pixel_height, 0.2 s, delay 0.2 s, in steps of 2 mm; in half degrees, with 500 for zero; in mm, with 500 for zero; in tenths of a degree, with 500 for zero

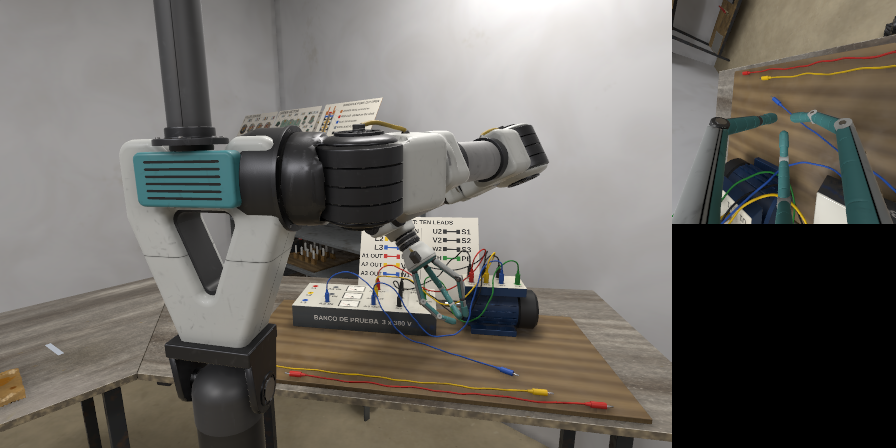R 285 430 902, 50 77 -39, -57 64 52, 24, tips 0 -19 199, 16 9 200, -16 9 199. Base. Camera 1461, -1 21 98, 100 3 0

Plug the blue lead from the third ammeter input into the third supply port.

R484345483482493485501t500500500i501500501m500500500
